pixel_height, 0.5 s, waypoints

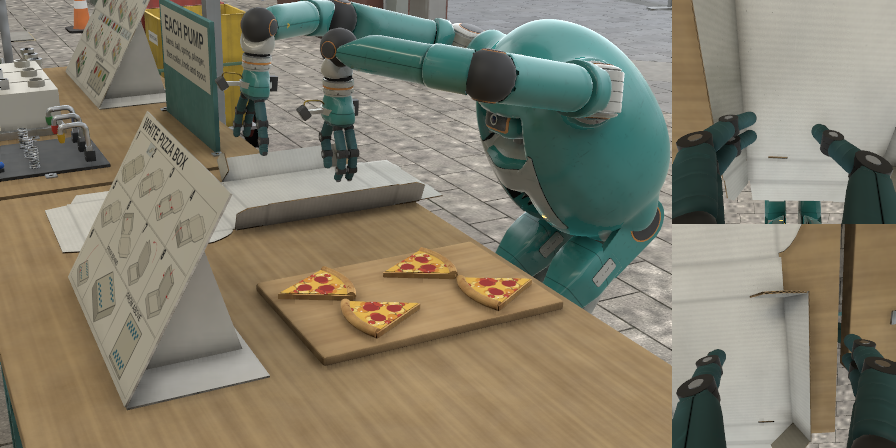R -175 558 1874, -9 100 -4, -39 1 92, 126, tips 0 -75 146, 12 73 147, -12 74 146. L -2 575 1738, -3 100 0, -40 -1 92, 61, tips 0 40 146, 12 -38 147, -12 -39 147. Base. Camera 647, 0 37 93, 100 0 0

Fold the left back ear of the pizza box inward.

R274146084503500494500t500500500i500500500m500500500 L306176080500502522499t500500500i500500500m500500500 B500500500
